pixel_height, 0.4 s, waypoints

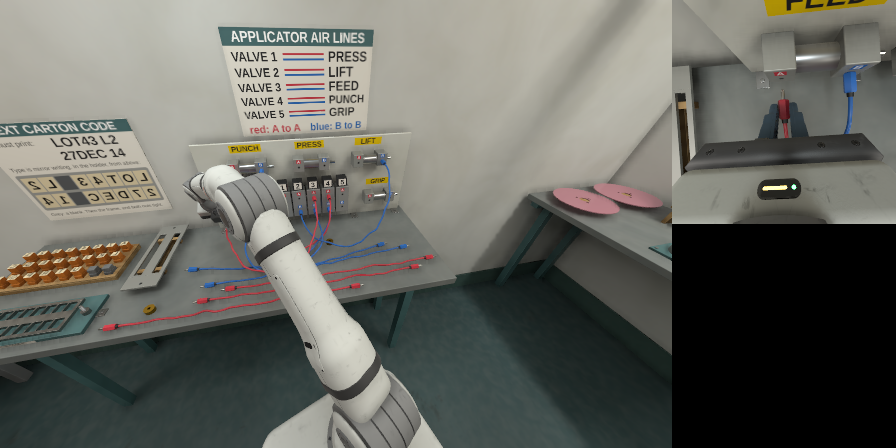R -411 499 685, -10 87 48, 98 0 21, 15. Base. Head -29 37. Camera 601, 0 60 80, 100 0 0

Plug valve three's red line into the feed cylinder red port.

R226219102499501500485 B500500500
